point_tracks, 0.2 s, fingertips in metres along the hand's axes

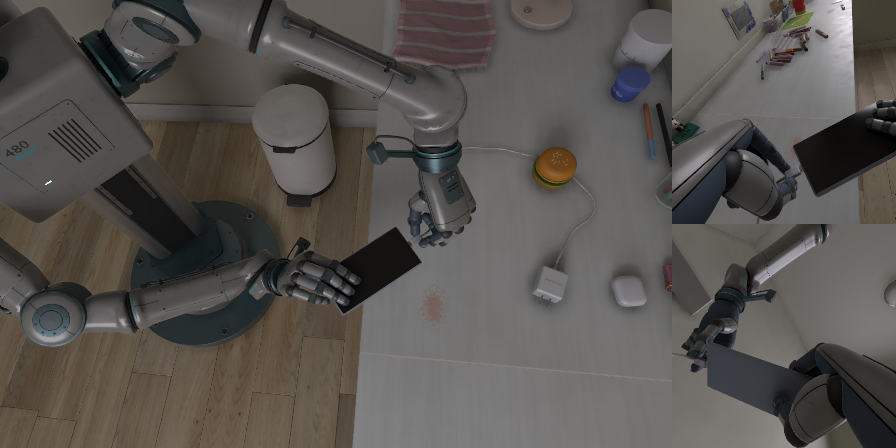R 23 98 690, 88 35 -33, -12 -49 -86, 2, tips 18 45 115, 23 63 122, 5 61 120, -12 59 120, -17 31 85. L 131 17 705, -21 42 88, -57 -79 24, 0, tips 16 -40 120, 16 -61 122, 6 -35 85, -8 -31 76, -18 -32 68. Camera 766, -8 -41 -91
0: (284.7, 257.1, 0.729)
1: (350.9, 289.0, 0.699)
2: (349.6, 283.8, 0.681)
3 thumb: (0.018, 0.045, 0.115)
4 index: (0.023, 0.063, 0.122)
5 middle: (0.005, 0.061, 0.120)
6 ring: (-0.012, 0.059, 0.120)
7 little: (-0.017, 0.031, 0.085)
10: (452.2, 197.3, 0.599)
11: (414.6, 228.5, 0.707)
12: (422.4, 238.6, 0.702)
13 thumb: (0.016, -0.040, 0.120)
14 index: (0.016, -0.061, 0.122)
15 middle: (0.006, -0.035, 0.085)
16 ring: (-0.008, -0.031, 0.076)
17 little: (-0.018, -0.032, 0.068)

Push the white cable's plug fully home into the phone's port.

0: (284.6, 256.8, 0.729)
1: (350.8, 288.5, 0.698)
2: (349.5, 283.7, 0.681)
3 thumb: (0.021, 0.072, 0.095)
4 index: (0.021, 0.047, 0.116)
5 middle: (0.005, 0.049, 0.114)
6 ring: (-0.012, 0.053, 0.118)
7 little: (-0.017, 0.031, 0.086)
10: (448.9, 200.2, 0.597)
11: (412.2, 230.0, 0.706)
12: (419.9, 240.6, 0.701)
13 thumb: (0.020, -0.071, 0.103)
14 index: (0.022, -0.029, 0.108)
15 middle: (0.007, -0.033, 0.081)
16 ring: (-0.008, -0.030, 0.072)
17 little: (-0.016, -0.031, 0.064)
